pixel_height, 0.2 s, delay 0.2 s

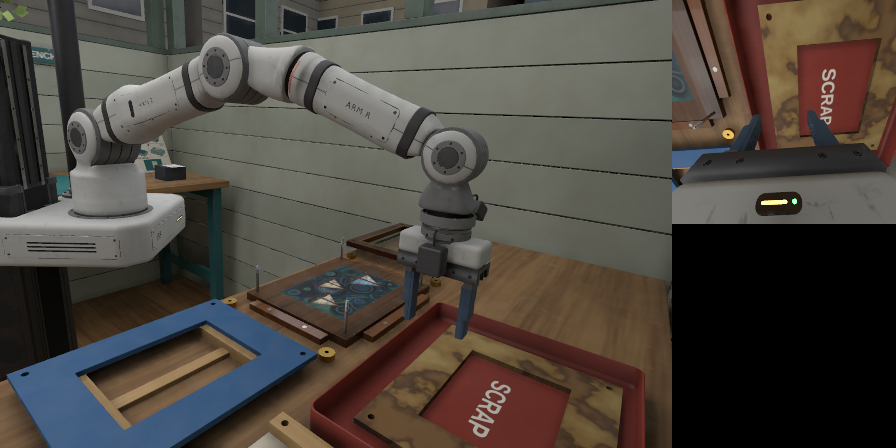R 152 257 483, 0 100 -1, 78 -1 -62, 65. Base. Camera 351, 1 26 97, 100 -5 0

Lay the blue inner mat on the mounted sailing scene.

R378297118500500500500 B500500500
